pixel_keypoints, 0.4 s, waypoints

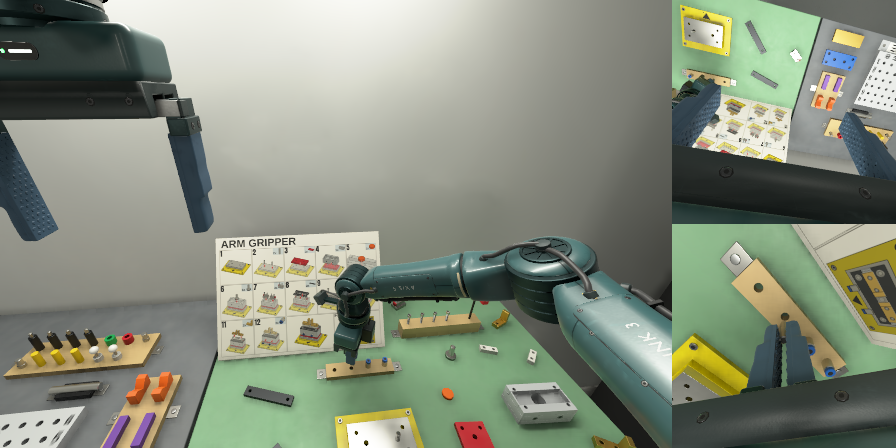R 36 302 609, 0 89 45, 36 -42 83, 7. L -168 -5 207, 0 90 44, -99 5 -10, 110. Base. Head -6 26. Camera 598, 0 -90 -44

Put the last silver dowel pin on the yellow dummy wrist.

R524652342521724358521710354 L209208496 B500500500
